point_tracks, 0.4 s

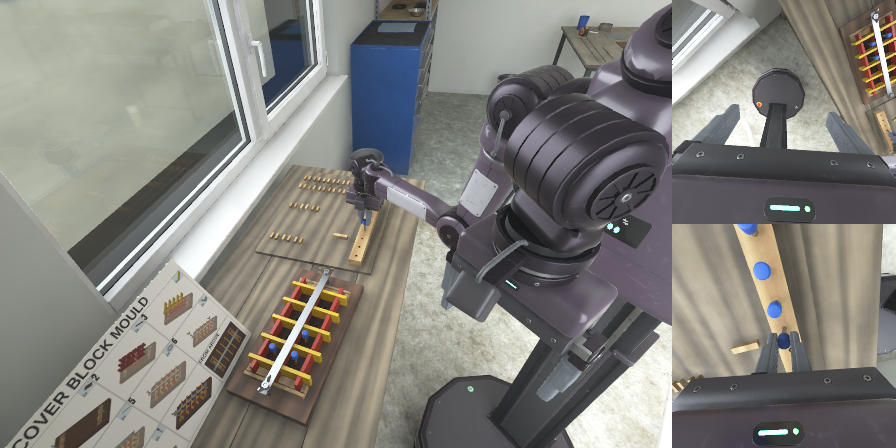R 96 -12 1159, 5 74 67, 88 27 -38, 14. L 164 116 359, 6 75 66, -55 -53 65, 110. Base. Camera 854, -5 -75 -66
0: (364.0, 190.3, 1.079)
1: (359.2, 218.1, 1.166)
2: (368.7, 220.9, 1.153)
10: (532.0, 256.1, 0.280)
11: (447.1, 294.0, 0.401)
12: (555.2, 389.6, 0.317)
base: (0.000, 0.000, 0.000)

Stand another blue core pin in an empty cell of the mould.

0: (362.7, 183.4, 1.039)
1: (359.9, 213.3, 1.123)
2: (365.6, 215.0, 1.115)
10: (532.2, 256.4, 0.279)
11: (447.2, 294.0, 0.401)
12: (555.3, 389.8, 0.317)
